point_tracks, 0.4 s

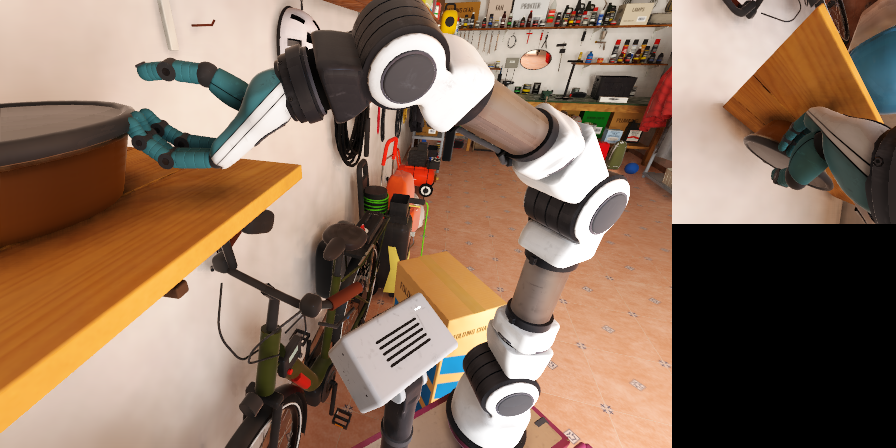R -179 -122 314, -94 -29 -15, -33 82 47, 28, tips 15 25 124, 21 68 125, 4 68 125, -12 69 122. Camera 1666, -1 -88 -48
0: (270.5, 138.2, 0.332)
1: (151.7, 71.1, 0.303)
2: (148.6, 120.7, 0.325)
3: (0.015, 0.025, 0.124)
4: (0.021, 0.068, 0.125)
5: (0.004, 0.068, 0.125)
6: (-0.012, 0.069, 0.122)

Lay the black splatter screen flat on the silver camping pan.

0: (306.3, 129.6, 0.337)
1: (193.0, 62.6, 0.308)
2: (187.0, 112.0, 0.330)
5: (0.004, 0.069, 0.125)
6: (-0.012, 0.070, 0.122)
